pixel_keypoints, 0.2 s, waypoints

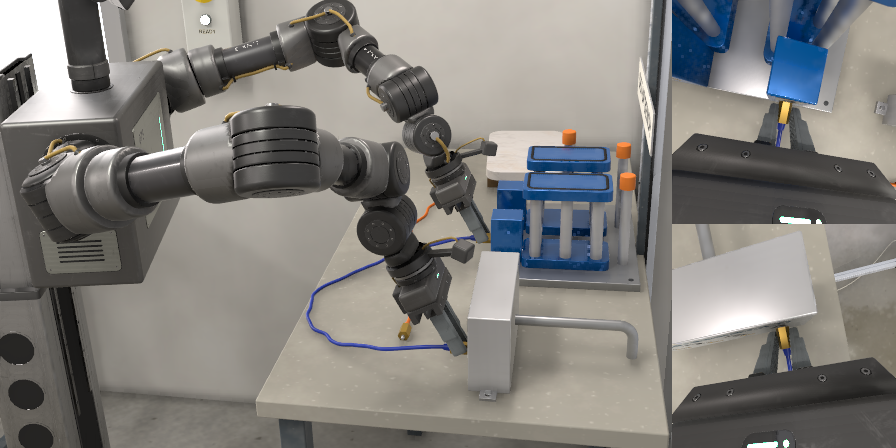R 177 171 1377, 50 83 24, -23 40 -89, 17. L 263 16 1722, 50 83 24, -23 40 -89, 17. Base. Camera 771, -6 -92 -40

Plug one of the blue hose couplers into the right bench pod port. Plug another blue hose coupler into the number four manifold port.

R579571500620658506617688494 L611427499640521495643501505
